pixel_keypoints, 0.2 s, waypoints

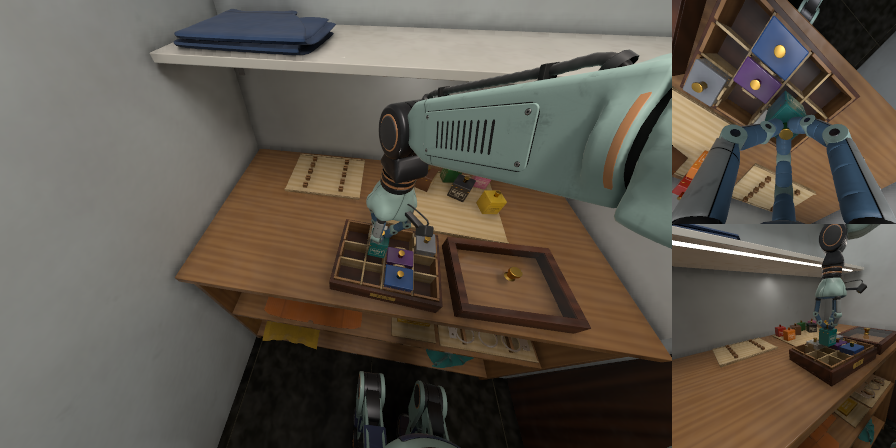R 107 21 514, 0 62 79, -100 -3 3, 8, tips 0 -10 145, 11 7 146, -11 6 145. Base. Camera 560, 0 -62 -78

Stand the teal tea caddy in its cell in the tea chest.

R554457503548513502539513501t500509495i488494494m513494493 B500500500
